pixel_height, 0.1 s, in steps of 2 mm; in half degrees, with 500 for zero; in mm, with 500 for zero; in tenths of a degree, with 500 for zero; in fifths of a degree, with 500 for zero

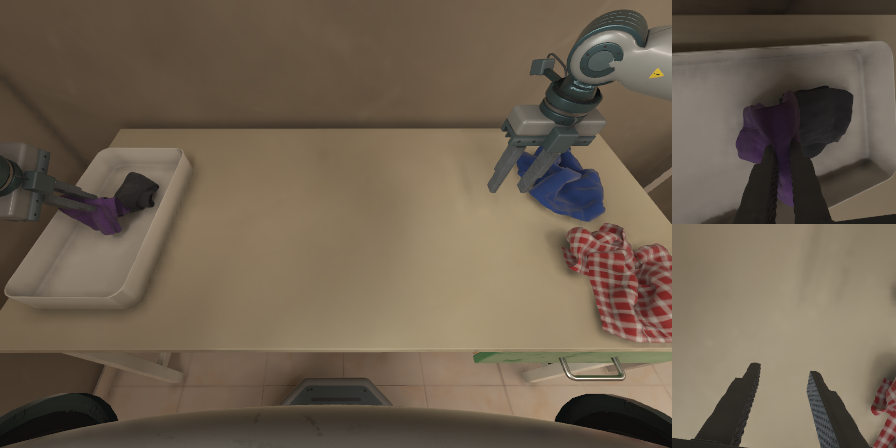R 349 439 402, 0 100 0, 100 0 0, 50. L -547 501 407, 0 90 43, 0 -43 90, 13. Base. Head 0 55. Camera 1423, 0 82 57, 100 0 0

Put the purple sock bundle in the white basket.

R508184492500500500500 L093215446511500500494 B500500500 E501500
